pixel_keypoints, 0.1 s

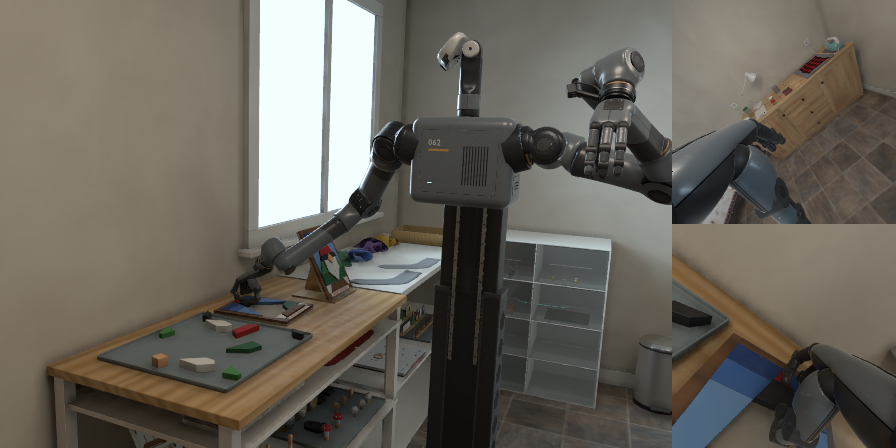R -311 271 1984, -3 99 15, -86 -10 50, 15, tips 17 24 108, 26 67 109, 6 45 65, -13 42 58. L 495 -105 1073, -3 99 15, 47 -12 87, 96, tips 17 13 122, 29 -106 123, 6 -107 125, -18 -107 121. Base. Camera 603, 3 -99 -15

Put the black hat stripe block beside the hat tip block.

R411564500416615499406613502t500498500i500502500m500500500r500499501 L766319500 B500500500
